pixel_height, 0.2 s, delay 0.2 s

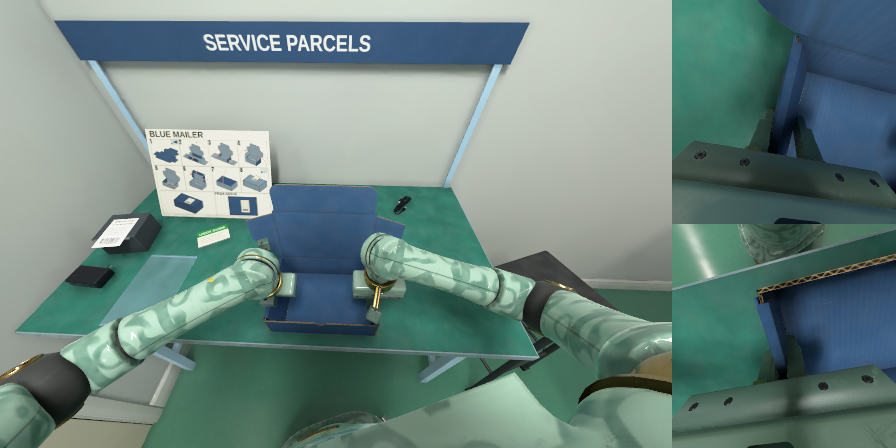R 94 553 250, 1 100 0, -100 1 4, 9. L -145 548 282, 0 94 33, 100 1 -3, 28. Base. Head -15 46. Camera 586, 0 72 69, 100 0 0

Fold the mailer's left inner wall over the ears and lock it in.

R371303033501499500491 L279288032511499501486 B500500500
